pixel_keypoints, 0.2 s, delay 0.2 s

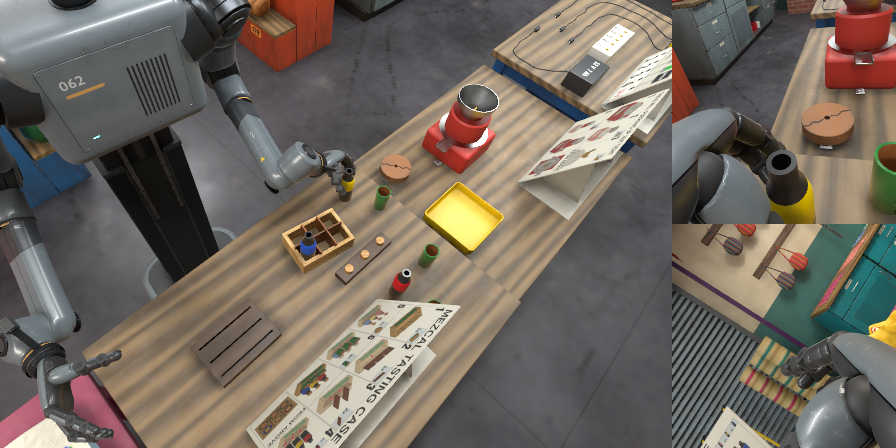R -388 283 684, 100 -6 -3, 3 86 -51, 96, tips 17 -13 122, 29 106 123, 6 107 125, -18 107 121. L 28 -119 1128, 37 58 73, -26 82 -52, 52, tips 17 -13 123, 27 -81 125, 6 -81 125, -13 -41 66. Camera 979, 8 -51 -86

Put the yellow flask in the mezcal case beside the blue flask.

R201754500278697500260807500t500500500i500500500m500500500r500500500 L493389500507444506511425494t500486500i499515500m500516500r500500500
